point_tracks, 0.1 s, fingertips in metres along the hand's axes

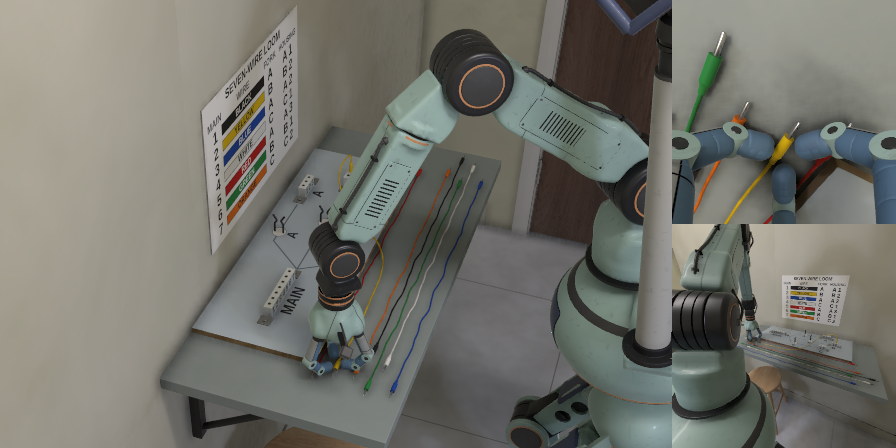R 0 242 1742, -1 79 61, -94 -21 27, 19, tips 0 -17 132, 15 9 133, -15 9 133. Base. Camera 1254, 2 -79 -61
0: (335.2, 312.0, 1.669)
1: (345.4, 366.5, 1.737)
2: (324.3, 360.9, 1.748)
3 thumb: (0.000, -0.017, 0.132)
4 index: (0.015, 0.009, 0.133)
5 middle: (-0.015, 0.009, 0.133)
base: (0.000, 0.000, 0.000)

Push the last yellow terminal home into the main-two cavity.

0: (335.5, 312.6, 1.670)
1: (343.0, 366.3, 1.740)
2: (326.8, 362.0, 1.747)
3 thumb: (0.000, -0.012, 0.132)
4 index: (0.012, 0.006, 0.132)
5 middle: (-0.012, 0.007, 0.132)
